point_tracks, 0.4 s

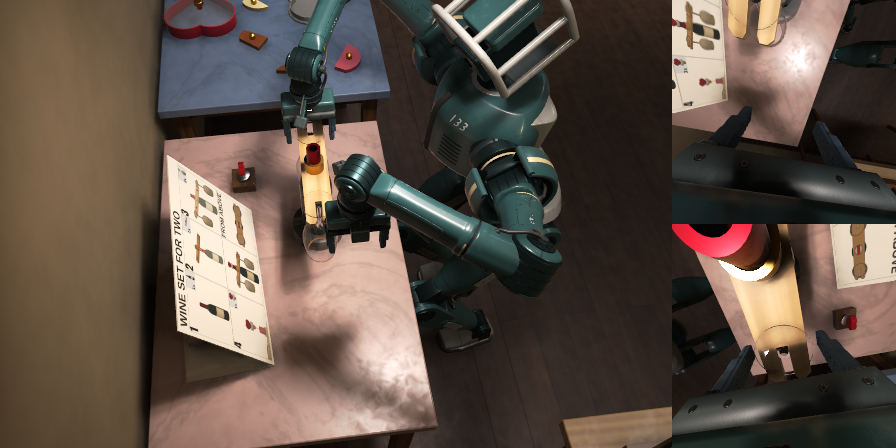R -58 -201 1381, 2 54 84, -99 10 -4, 86. L 40 37 1159, 2 54 84, 99 -11 4, 86. Base. Camera 1291, -1 -55 -84
0: (306.2, 96.3, 1.281)
1: (332.6, 132.0, 1.384)
2: (286.1, 136.6, 1.379)
10: (356.5, 207.2, 1.057)
11: (383.8, 239.3, 1.161)
12: (328.4, 245.4, 1.157)
base: (0.000, 0.000, 0.000)

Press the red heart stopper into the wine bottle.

0: (295.0, 78.8, 1.244)
1: (323.0, 116.9, 1.347)
2: (275.2, 121.6, 1.342)
10: (356.6, 207.0, 1.057)
11: (383.9, 239.2, 1.161)
12: (328.5, 245.3, 1.156)
